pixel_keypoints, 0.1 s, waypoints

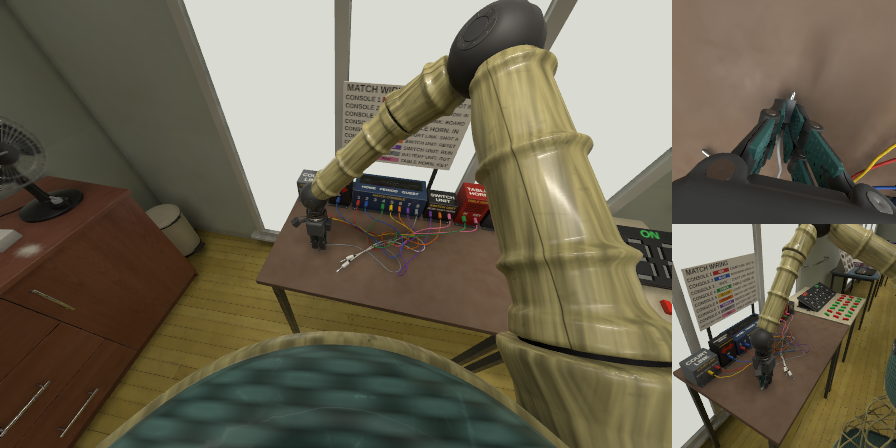R -63 72 843, 1 68 74, 17 -73 67, 10. Base. Camera 697, 0 -67 -74

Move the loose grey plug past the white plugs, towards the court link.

R480495503482531507483525498 B500500500
